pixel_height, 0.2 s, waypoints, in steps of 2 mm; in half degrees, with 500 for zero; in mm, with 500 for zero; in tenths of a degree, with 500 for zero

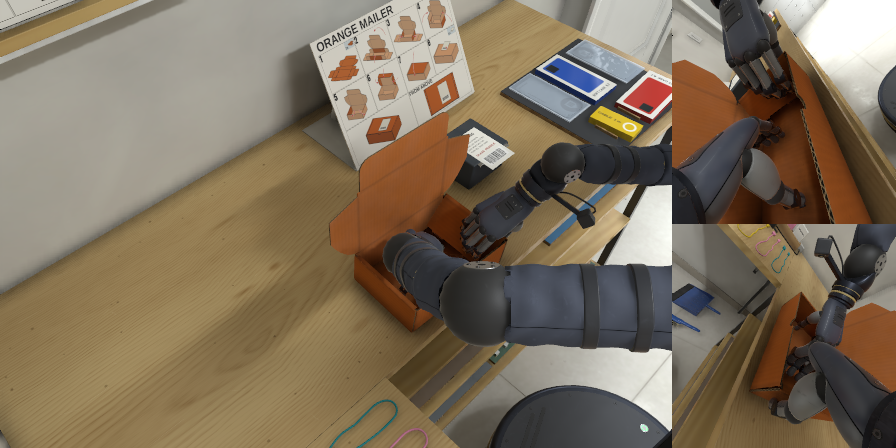R 293 958 754, -11 98 19, -85 1 -53, 44, tips 15 18 124, 21 77 125, 4 76 125, -13 74 122, -27 76 109. L 155 988 707, -14 98 12, -58 2 -81, 86, tips 14 5 124, 20 -97 125, 4 -95 125, -13 -97 122, -28 -96 107. Base. Camera 1855, 0 76 65, 100 0 0

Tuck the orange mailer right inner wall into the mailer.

R485246444500502496499t500501500i500500500m500499500r500500500l500500500 L415278427500501499497t501496501i501501501m500500500r500500500l500498499 B500500500
